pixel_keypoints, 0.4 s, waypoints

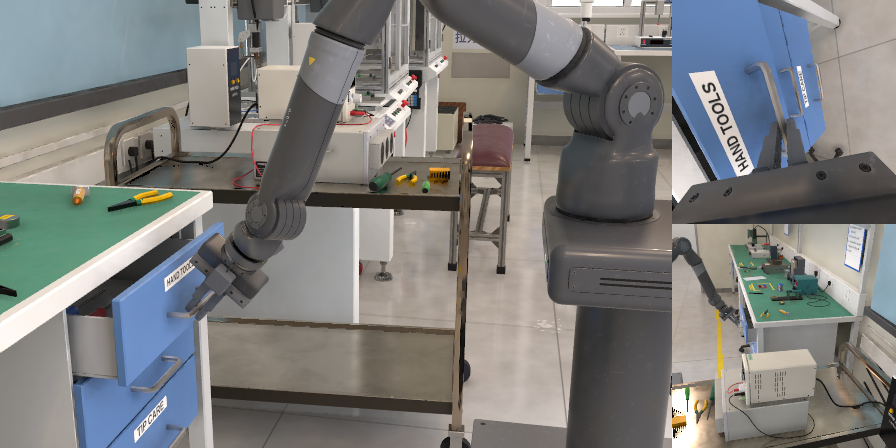R -220 134 1304, -59 66 47, 75 66 1, 10. Camera 520, 0 -96 -27

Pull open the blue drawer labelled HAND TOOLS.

R504563471455631473465644472
